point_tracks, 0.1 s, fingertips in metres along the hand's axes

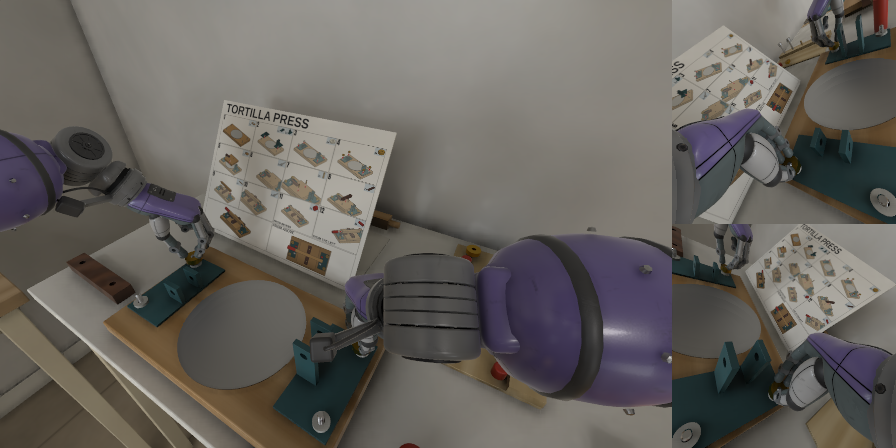R 36 158 426, -1 80 60, -17 -59 79, 11, tips 14 34 125, 24 58 124, 7 61 125, -10 40 66. L -274 50 573, 0 80 60, -96 16 -22, 11, tips 15 -33 125, 23 -60 125, 6 -59 125, -10 -40 66. Base. Camera 447, 0 -81 -59
0: (366.4, 276.2, 0.354)
1: (363.2, 346.0, 0.414)
2: (358.0, 326.8, 0.438)
3 thumb: (0.014, 0.034, 0.125)
4 index: (0.024, 0.058, 0.124)
5 middle: (0.007, 0.061, 0.125)
6 ring: (-0.010, 0.040, 0.066)
10: (168.5, 194.9, 0.501)
11: (180.6, 251.1, 0.570)
12: (198.2, 248.1, 0.576)
13 thumb: (0.015, -0.033, 0.125)
14 index: (0.023, -0.060, 0.125)
15 middle: (0.006, -0.059, 0.125)
16 ring: (-0.010, -0.040, 0.066)
base: (0.000, 0.000, 0.000)

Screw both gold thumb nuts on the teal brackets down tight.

0: (366.8, 276.5, 0.356)
1: (360.1, 346.9, 0.414)
2: (363.6, 327.2, 0.439)
3 thumb: (0.015, 0.034, 0.125)
4 index: (0.024, 0.061, 0.126)
5 middle: (0.006, 0.060, 0.126)
6 ring: (-0.010, 0.040, 0.067)
10: (168.5, 195.0, 0.502)
11: (181.2, 249.5, 0.574)
12: (197.2, 250.6, 0.571)
14 index: (0.024, -0.060, 0.125)
15 middle: (0.006, -0.060, 0.125)
16 ring: (-0.010, -0.040, 0.065)
